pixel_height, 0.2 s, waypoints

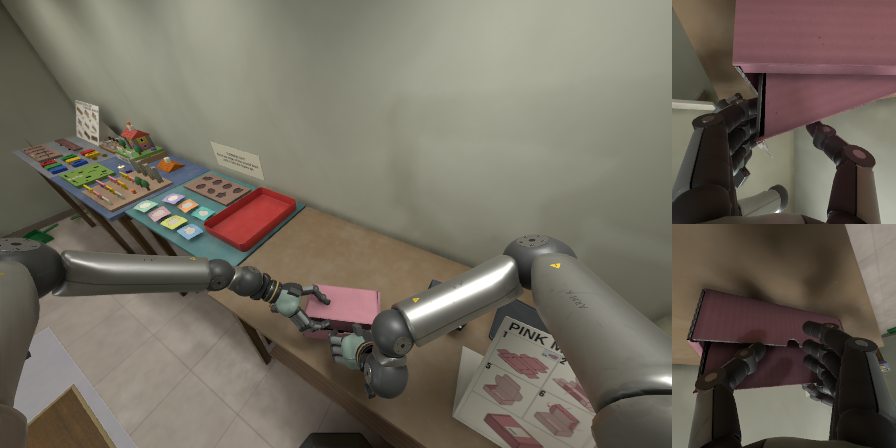R 35 650 259, -24 79 57, -94 -4 -34, 43, tips 0 -31 145, 23 30 146, 0 30 146, -23 30 147. L -37 624 318, 83 56 -8, 14 -6 99, 47, tips 0 35 145, 23 -29 147, 0 -29 146, -23 -31 146. Base. Head 0 41. Camera 734, 0 66 75, 100 0 0

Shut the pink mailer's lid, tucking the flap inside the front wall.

R347339077497500502506t500494503i500501500m500500500r500500500 L323312108499501500504i500499499m500494500r500496500 B500500500 E500501
